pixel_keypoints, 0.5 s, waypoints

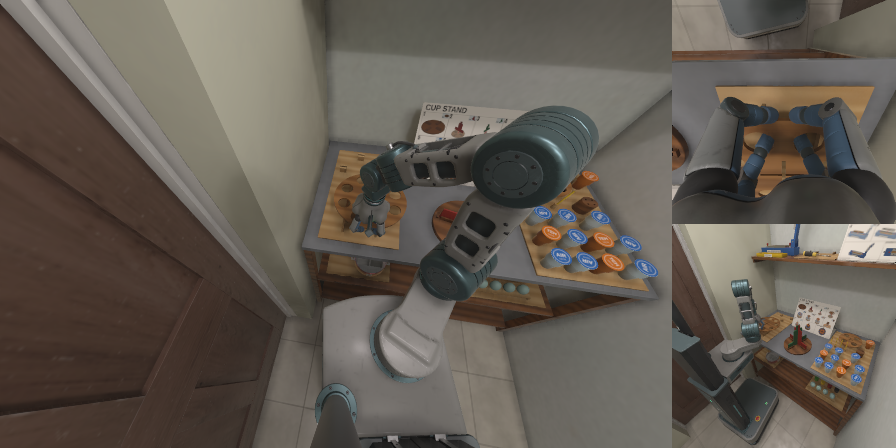R 105 4 756, 1 47 88, -58 -72 39, 36, tips 0 -23 154, 23 0 155, 0 32 158, -33 0 158. Base. Camera 732, 0 -54 -84

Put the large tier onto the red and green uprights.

R576456384569497404561483399t499512495i478505488m495461477r539504477 B500500500
